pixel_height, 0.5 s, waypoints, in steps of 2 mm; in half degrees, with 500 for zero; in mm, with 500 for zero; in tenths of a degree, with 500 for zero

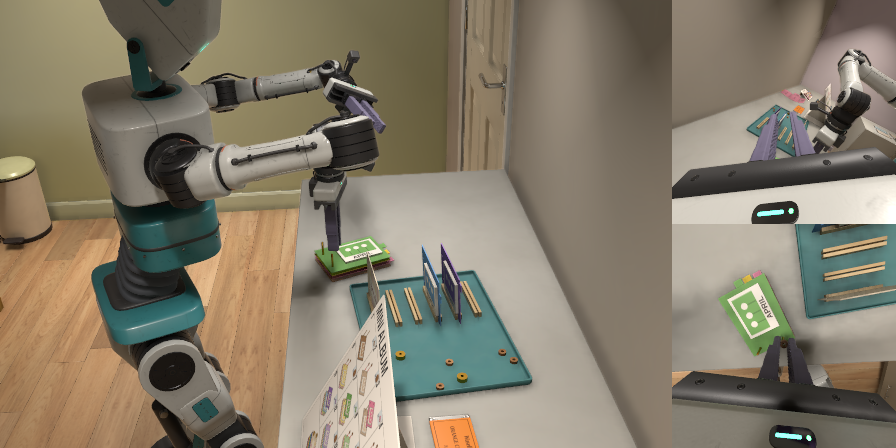R -52 850 1439, 0 100 0, -20 0 -98, 14. L 54 642 1620, 38 20 -90, -77 -48 -43, 22. Base. Camera 1761, -3 49 87, 100 6 0

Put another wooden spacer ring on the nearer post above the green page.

R333243453500500500486 L374124559
